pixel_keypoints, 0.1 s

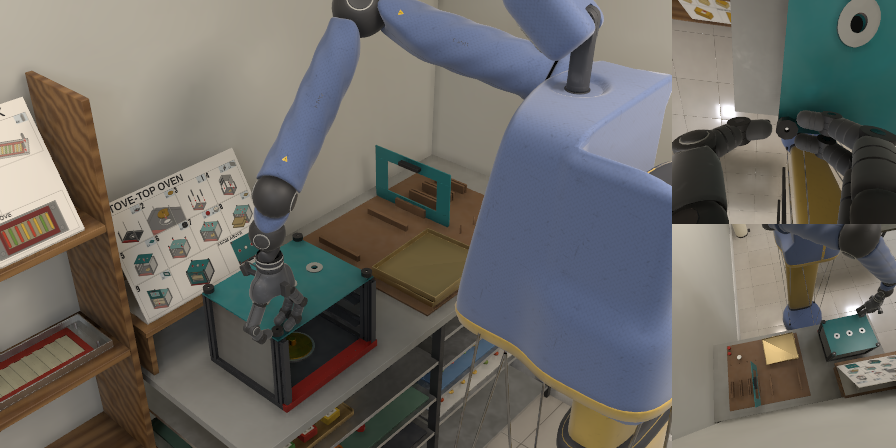R -134 240 1888, 3 84 54, 66 -42 63, 27, tips 0 -26 159, 15 24 160, -15 24 160. Base. Camera 1440, -2 -84 -54

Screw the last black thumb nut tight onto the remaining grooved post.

R436594500436669498444649502t500500500i500500500m500500500 B500500500
